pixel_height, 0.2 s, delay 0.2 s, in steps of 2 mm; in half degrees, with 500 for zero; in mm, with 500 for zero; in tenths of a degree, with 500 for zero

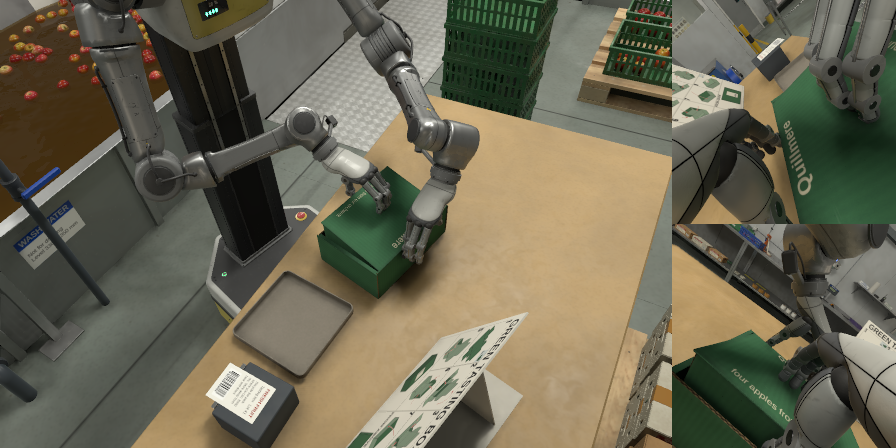R -6 889 852, 20 97 -14, 80 -25 -54, 69, tips 12 9 134, 25 94 136, 6 93 135, -12 94 132. L 109 925 757, 2 100 -2, 60 1 80, 104, tips 9 10 133, 24 -113 135, 6 -113 136, -11 -113 132. Base. Camera 1812, -7 75 66, 100 10 0

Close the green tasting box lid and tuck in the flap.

R366198458519499528493t502507500i500500500m500500500r500500500 L421235444500500500500t500500500i503500500m500500500r500500500 B500500500
